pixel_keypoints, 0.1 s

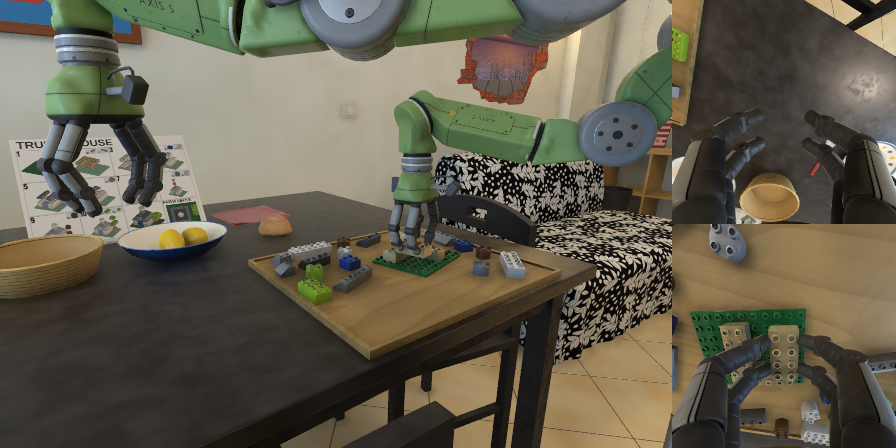R 159 42 785, 2 97 25, -65 20 -73, 24, tips 19 -20 145, 18 21 145, -18 20 145, -18 -20 145. L -273 -31 470, 1 97 26, -55 22 -81, 44, tips 18 30 147, 18 -30 146, -18 -30 146, -18 30 146. Base. Camera 303, -1 -97 -26

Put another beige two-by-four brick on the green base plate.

R578448502581532496573538510t500531483i500455471m500456473r500544472 L260307500247468496304454504i500500501m500500501r500500501 B500500500
